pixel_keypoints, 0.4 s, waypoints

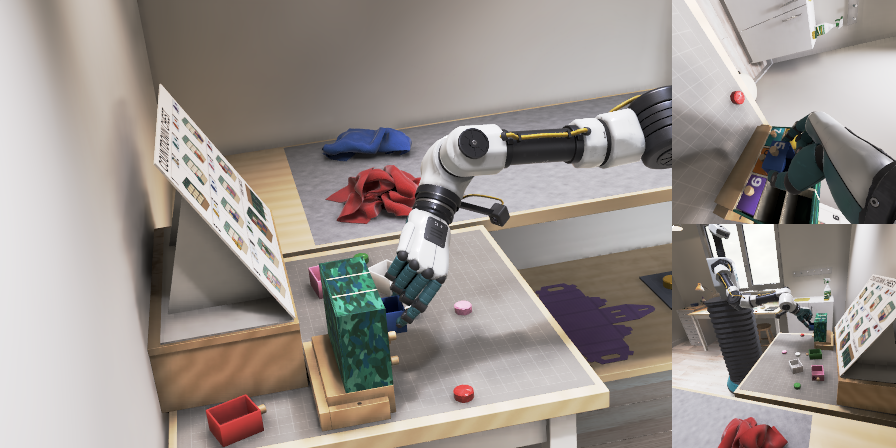R 90 120 1361, -50 81 29, 11 39 -91, 30, tips 15 15 124, 15 74 125, 6 46 63, -10 43 56, -22 41 51. Base. Camera 772, -11 -91 -40

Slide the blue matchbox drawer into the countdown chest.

R598526499552619494555637504t500505500i500496500m500499501r500500499l500500500 B500500500
